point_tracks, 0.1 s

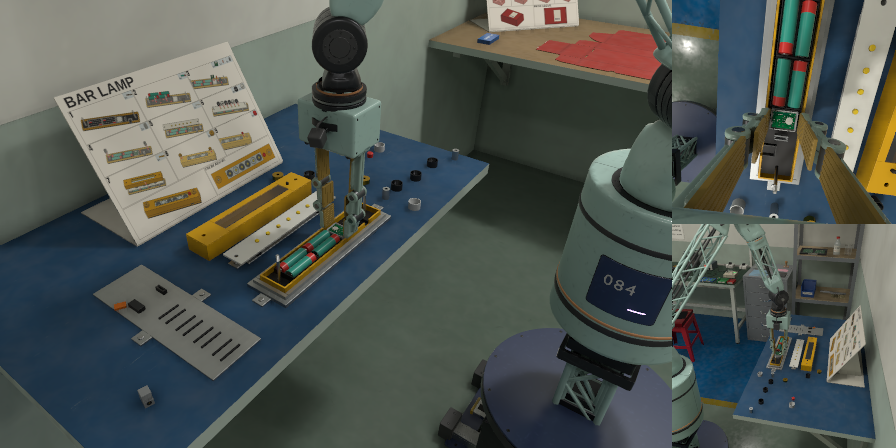R 5 -10 1018, 0 81 58, -80 -35 49, 43. Base. Camera 1408, 0 -82 -58
0: (337.9, 162.3, 0.948)
1: (351.1, 223.4, 1.002)
2: (324.6, 212.0, 1.033)
base: (0.000, 0.000, 0.000)

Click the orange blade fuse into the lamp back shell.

0: (337.9, 161.4, 0.947)
1: (352.1, 223.0, 1.000)
2: (323.6, 210.8, 1.033)
